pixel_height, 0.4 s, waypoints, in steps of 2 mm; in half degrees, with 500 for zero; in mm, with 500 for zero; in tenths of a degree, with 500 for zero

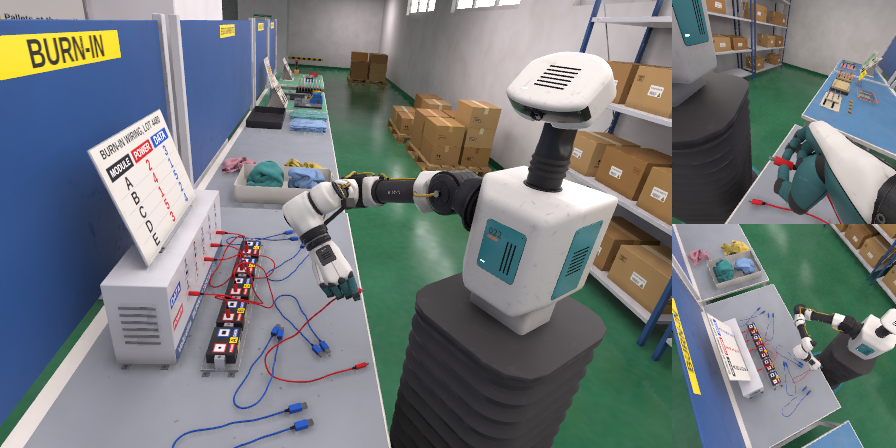R 84 541 737, 47 88 5, 25 -8 -97, 0, tips 17 36 106, 19 56 107, 7 45 62, -11 43 56, -22 42 51. Base. Camera 1619, 3 44 90, 100 -8 0

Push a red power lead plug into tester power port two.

R346268587489520503500t503518490i504484490m500500500r500500500l501499500 B500500500
